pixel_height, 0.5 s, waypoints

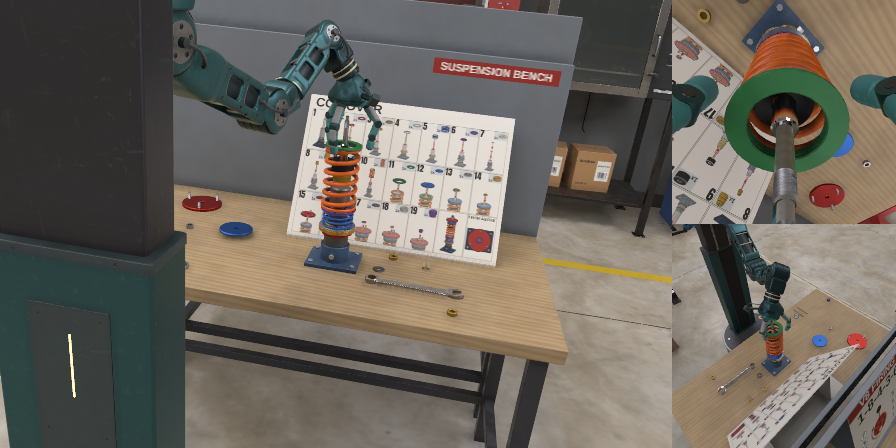R 55 383 1466, 0 100 0, -100 0 -8, 100, tips 0 -58 152, 51 29 153, -50 29 153. Base. Camera 692, 3 37 93, 100 -9 0

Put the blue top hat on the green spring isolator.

R346125347500500500501t500500500i499499500m499501500 B500500500
